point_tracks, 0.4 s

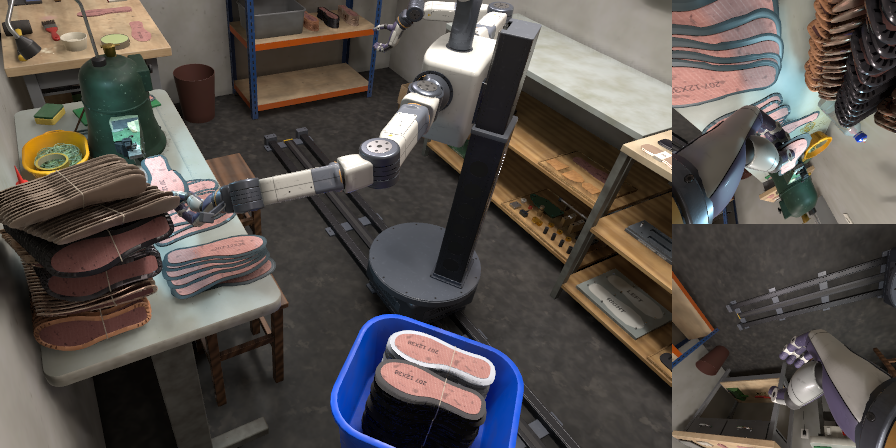R 176 -800 2202, -86 -14 50, 18 81 55, 46, tips 15 16 124, 21 78 125, 4 77 125, -12 78 121, -28 80 109. L -392 -62 1250, -85 -44 28, 19 -77 -61, 0, tips 16 -37 125, 22 -52 125, 4 -52 123, -13 -48 122, -28 -50 109. Base. Camera 1706, 6 -76 -65
0: (401.8, 35.0, 2.142)
1: (374.9, 28.2, 2.183)
2: (377.1, 44.0, 2.220)
3: (0.015, 0.016, 0.124)
4: (0.021, 0.078, 0.125)
5: (0.004, 0.077, 0.125)
6: (-0.012, 0.078, 0.121)
7: (-0.028, 0.080, 0.109)
10: (212.5, 219.2, 1.216)
11: (173.8, 194.2, 1.243)
12: (173.8, 200.8, 1.256)
13: (0.016, -0.037, 0.125)
14: (0.022, -0.052, 0.125)
15: (0.004, -0.052, 0.123)
16: (-0.013, -0.048, 0.122)
17: (-0.028, -0.050, 0.109)
base: (0.000, 0.000, 0.000)

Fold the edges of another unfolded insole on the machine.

0: (391.1, 35.8, 2.137)
1: (362.6, 29.1, 2.158)
2: (364.6, 44.7, 2.199)
7: (-0.027, 0.079, 0.109)
10: (233.3, 200.6, 1.248)
11: (198.9, 174.3, 1.284)
12: (198.6, 180.8, 1.296)
13: (0.016, -0.050, 0.120)
14: (0.021, -0.044, 0.122)
15: (0.004, -0.051, 0.123)
16: (-0.012, -0.046, 0.121)
